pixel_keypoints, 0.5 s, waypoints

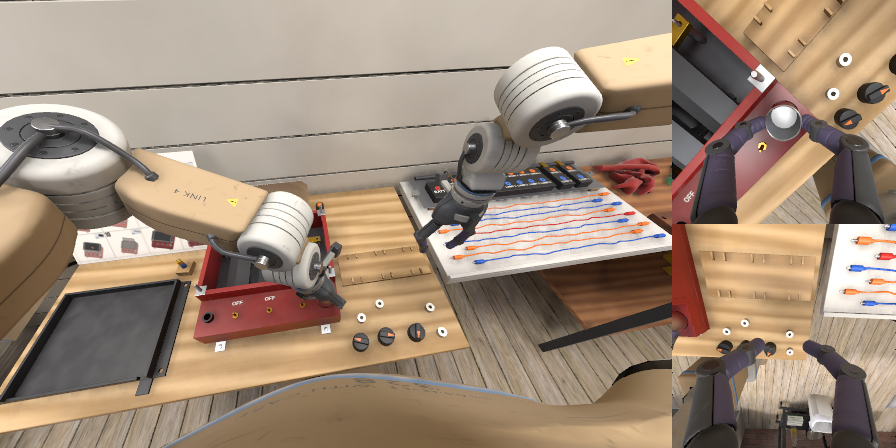R 221 47 486, 0 64 77, 99 -12 10, 44, tips 0 -31 146, 0 30 146. L -27 162 529, 15 45 88, 81 46 -37, 36, tips 0 26 146, 0 -27 146. Base. Camera 1456, 0 -64 -77

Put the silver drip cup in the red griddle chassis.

R623474500587534500612528499t500500500i500501500 L475587524494611525481597514t500484495i500525492 B500500500
